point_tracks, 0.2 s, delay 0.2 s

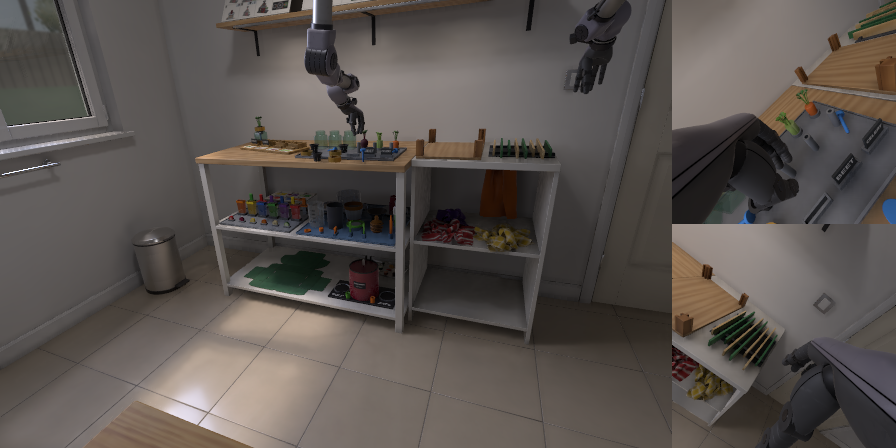R 804 -439 1174, 5 93 37, 39 -36 85, 96, tips 15 -12 123, 26 105 124, 5 106 125, -16 106 122, -40 102 103. L 97 -421 1646, 10 90 43, -61 39 -69, 22, tips 15 -28 124, 22 -65 125, 5 -65 125, -11 -40 66, -27 -38 59. Base. Camera 1206, -6 -93 -37
0: (589.7, 47.5, 1.129)
1: (585.5, 89.2, 1.124)
2: (578.7, 87.5, 1.223)
3: (0.015, -0.012, 0.123)
4: (0.026, 0.105, 0.124)
5: (0.005, 0.106, 0.125)
6: (-0.016, 0.106, 0.122)
7: (-0.040, 0.102, 0.103)
10: (354.2, 103.5, 1.595)
11: (353.6, 131.9, 1.631)
12: (358.8, 129.9, 1.660)
13: (0.015, -0.028, 0.124)
14: (0.022, -0.065, 0.125)
15: (0.005, -0.065, 0.125)
16: (-0.011, -0.040, 0.066)
17: (-0.027, -0.038, 0.059)
base: (0.000, 0.000, 0.000)

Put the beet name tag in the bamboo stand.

0: (589.7, 47.4, 1.129)
1: (585.6, 89.1, 1.124)
2: (578.8, 87.4, 1.222)
10: (355.8, 104.5, 1.591)
11: (355.2, 132.9, 1.627)
12: (360.2, 130.9, 1.656)
13: (0.015, -0.029, 0.125)
15: (0.005, -0.066, 0.126)
16: (-0.012, -0.041, 0.065)
